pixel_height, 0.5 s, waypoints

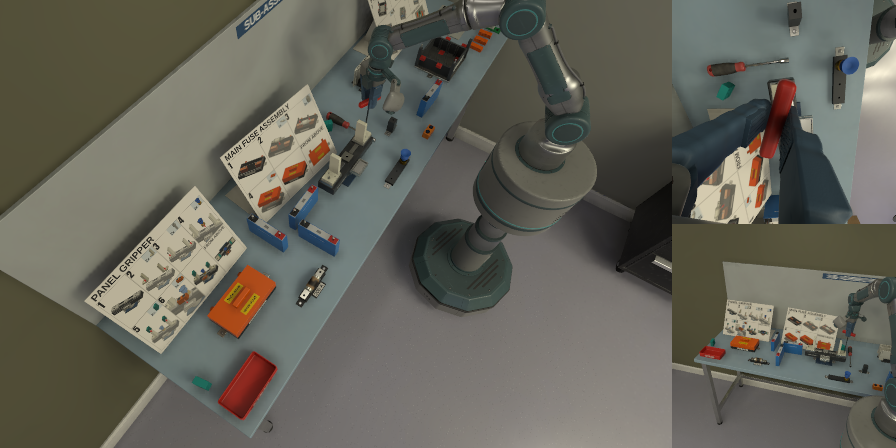R 182 1076 1050, 0 100 2, 56 1 -83, 17. Base. Camera 1334, 5 88 47, 100 -6 0

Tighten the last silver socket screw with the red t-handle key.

R369103255501550501483 B500500500
